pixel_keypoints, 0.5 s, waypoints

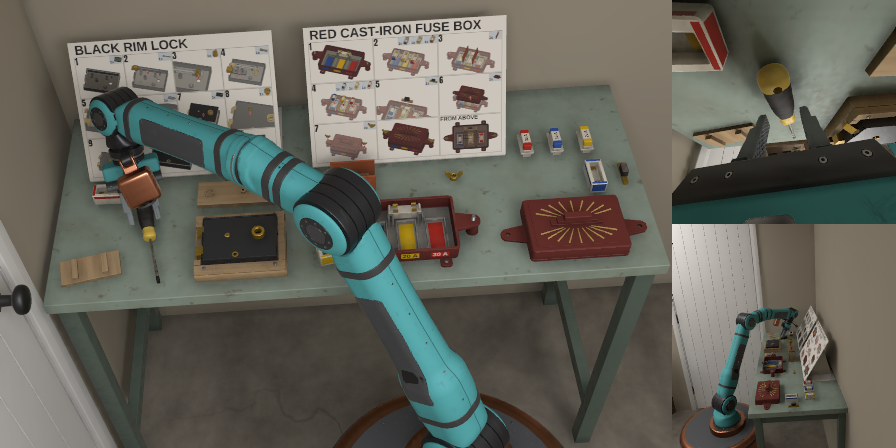R -395 -18 1925, 16 91 39, 96 -23 14, 44. Camera 1521, -4 -62 -78

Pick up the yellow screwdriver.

R296416509296501509326490509
